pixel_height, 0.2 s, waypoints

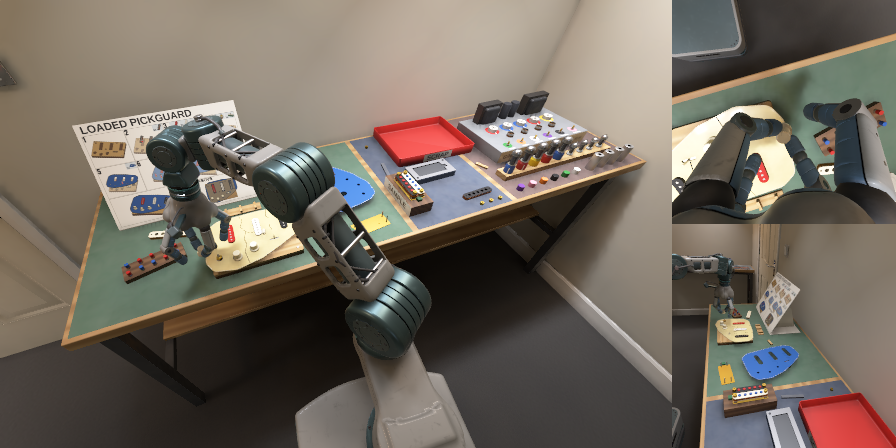R -332 560 449, -9 99 -13, -78 1 63, 11, tips 0 -16 157, 47 0 158, 0 14 156, -61 0 157. Base. Head -13 47. Camera 646, 0 73 69, 100 0 0

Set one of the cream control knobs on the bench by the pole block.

R176256086505500496489t500525486i500500500m500464472r500500500 B500500500
